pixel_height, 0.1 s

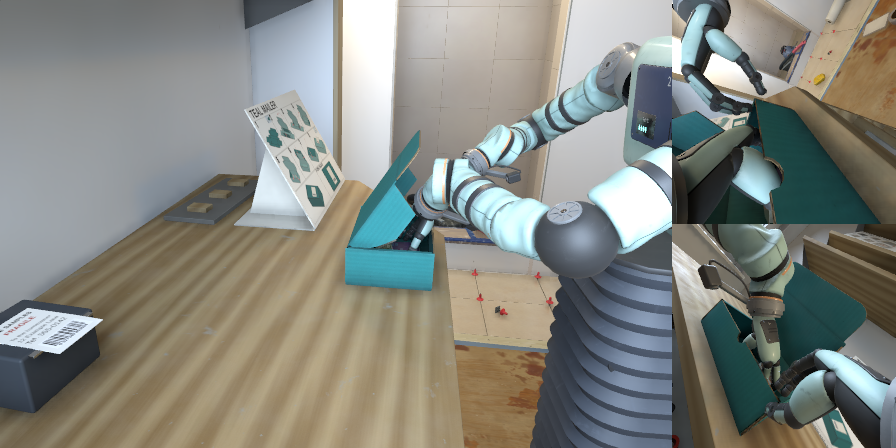R 206 340 1003, -41 90 -16, -83 -43 -34, 18, tips 13 24 104, 17 55 105, 4 55 106. L 143 397 938, -39 92 5, -4 3 -100, 81, tips 12 11 103, 18 -89 104, 3 -90 105. Base. Camera 416, 0 35 94, 100 0 0

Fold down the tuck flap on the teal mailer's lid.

R433210071500500499499t500499500m499499500 L404247014500500500500t500500500i500500500m500499500 B500500500
